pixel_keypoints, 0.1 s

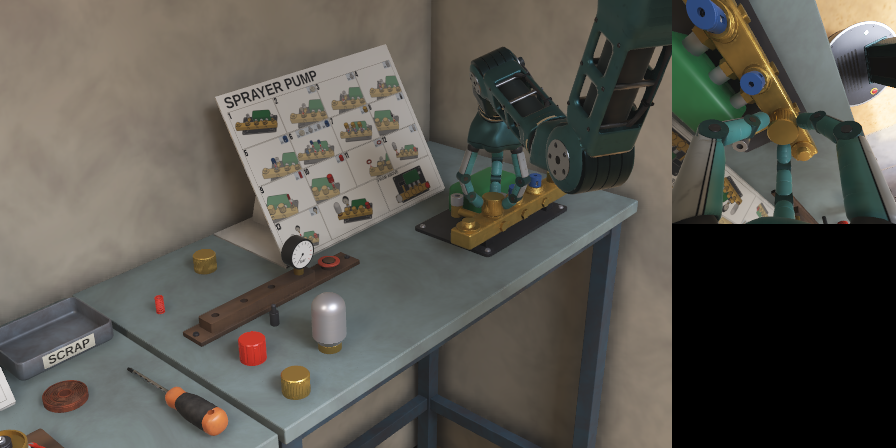R 265 -47 1508, 4 90 42, -23 42 -88, 38, tips 0 -29 152, 22 13 152, -24 14 152. Base. Camera 707, -3 -90 -44

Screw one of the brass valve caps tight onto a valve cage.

R658356500653450495657463506t500516494i480489490m521488490 B500500500
